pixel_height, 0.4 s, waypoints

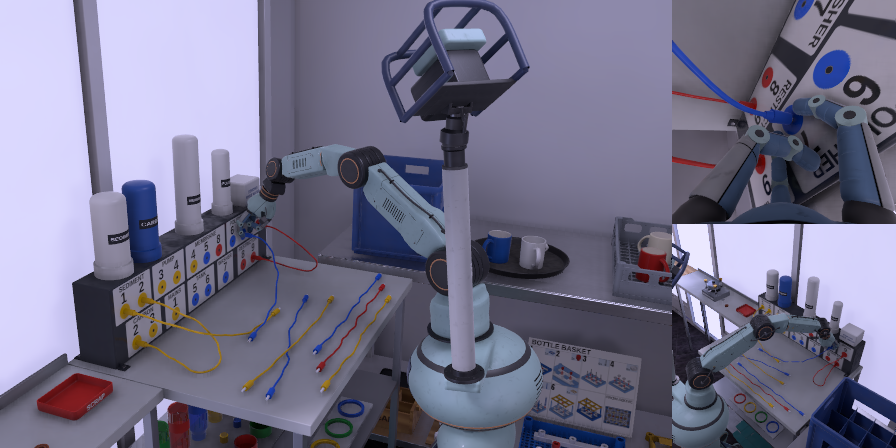R -268 745 2044, -45 88 17, -82 -48 31, 37, tips 0 28 101, 25 5 143, -25 4 142. Base. Camera 889, 1 33 94, 100 -2 0

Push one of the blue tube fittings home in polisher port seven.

R247232145500500500504t500499500i500507505m499509506 B500500500
